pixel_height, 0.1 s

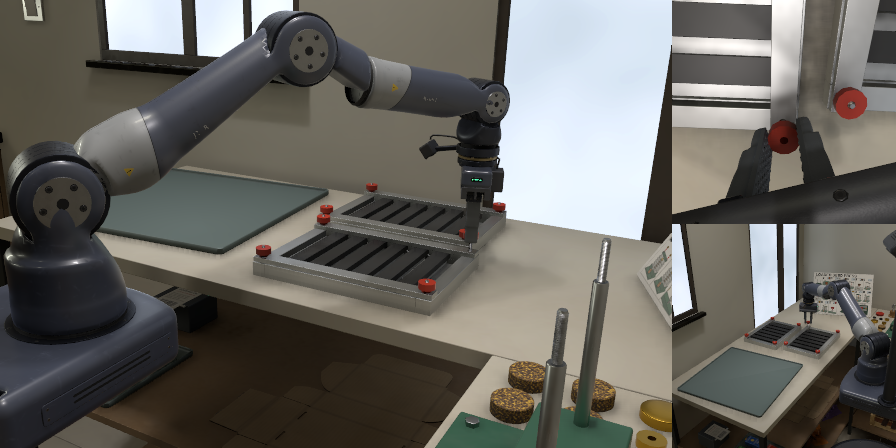R 236 381 1130, 0 100 -1, 17 1 99, 24. Base. Camera 445, 0 31 95, 100 -1 0

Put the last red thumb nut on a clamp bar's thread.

R470235058500515500476 B500500500
